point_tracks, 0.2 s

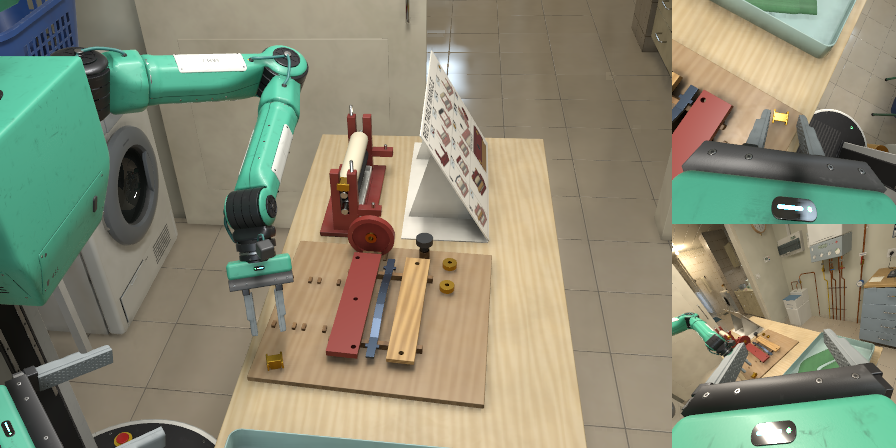R -207 170 698, 79 -27 55, 60 54 -60, 110. L -119 180 1251, 14 99 7, -99 15 -9, 38. Base. Camera 984, -7 -80 -60
0: (-5.1, 451.4, 0.632)
1: (97.2, 353.9, 0.737)
2: (153.2, 444.4, 0.660)
10: (257.1, 258.0, 1.243)
11: (250.8, 327.9, 1.248)
12: (283.7, 322.6, 1.253)
base: (0.000, 0.000, 0.000)

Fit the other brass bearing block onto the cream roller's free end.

0: (-4.9, 451.6, 0.632)
1: (97.4, 354.0, 0.737)
2: (153.4, 444.5, 0.660)
10: (258.0, 259.8, 1.245)
11: (251.7, 329.6, 1.250)
12: (284.6, 324.3, 1.255)
